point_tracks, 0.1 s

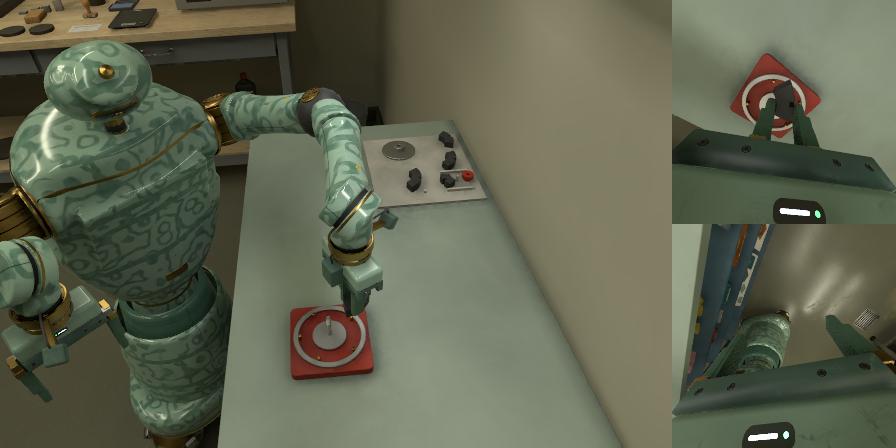R -379 212 710, 4 74 67, -68 51 -52, 110. L 27 131 807, 3 74 68, 50 57 -65, 25. Base. Camera 748, -4 -74 -67
0: (47.8, 315.0, 0.630)
1: (123.0, 336.4, 0.744)
2: (39.6, 394.0, 0.676)
10: (350.1, 251.0, 0.726)
11: (358.0, 308.9, 0.792)
12: (344.4, 291.1, 0.821)
base: (0.000, 0.000, 0.000)

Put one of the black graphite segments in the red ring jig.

0: (47.7, 315.1, 0.630)
1: (123.1, 336.4, 0.744)
2: (39.7, 394.0, 0.676)
10: (347.3, 271.9, 0.708)
11: (356.5, 327.7, 0.777)
12: (341.7, 312.8, 0.801)
